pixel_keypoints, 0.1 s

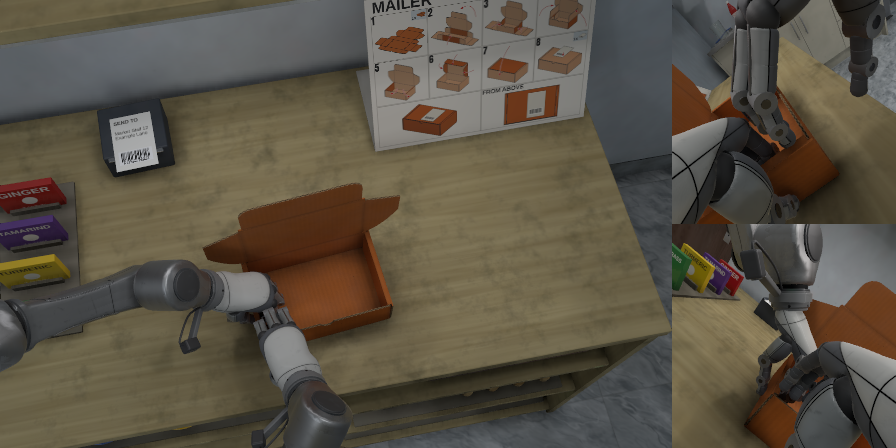R -96 211 1242, -10 17 98, -36 -93 13, 72, tips 11 7 134, 24 96 135, 6 95 135, -11 95 131. L -137 161 1324, 0 41 91, -96 25 -11, 4, tips 17 -42 132, 25 -62 134, 7 -62 133, -11 -62 131. Base. Camera 1298, 0 -41 -91

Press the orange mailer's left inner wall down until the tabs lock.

R441690514450732511432657513t500500500i501499501m500500500r500500500 L413605504415640504425636503t491477489i498510496m499509496r500505498 B500500500
